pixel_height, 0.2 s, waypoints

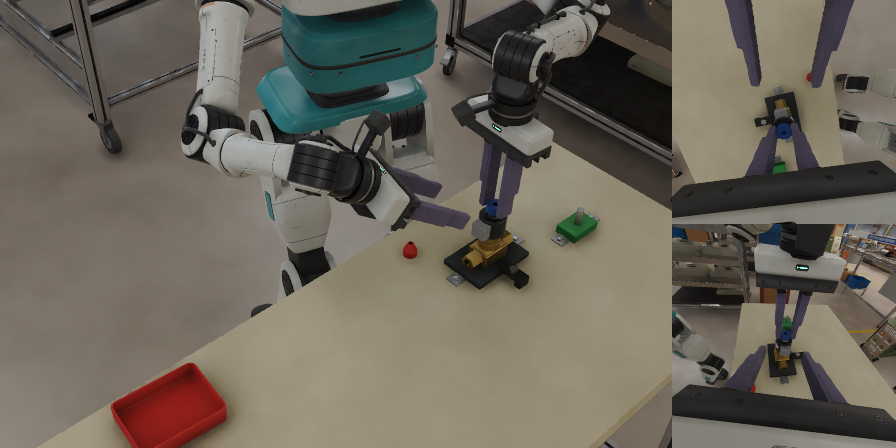R 163 849 981, 74 56 37, 45 0 -90, 67. L 247 880 1022, 0 100 0, -59 0 81, 27. Base. Camera 1004, 0 67 74, 100 0 0

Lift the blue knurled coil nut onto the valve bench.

R445204155500499500500 L497194136500501500490 B500500500
